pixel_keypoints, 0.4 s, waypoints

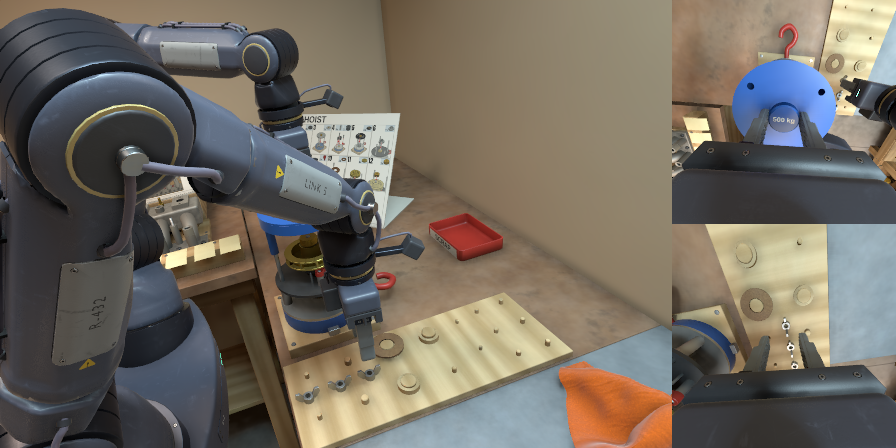R 40 172 622, 16 88 46, 18 43 -89, 42. L -62 -46 703, 15 88 45, 28 40 -87, 43. Base. Camera 525, -16 -88 -45

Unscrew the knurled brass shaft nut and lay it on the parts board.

R495474484511566485505603485 L432266481451384488446373477 B500500500
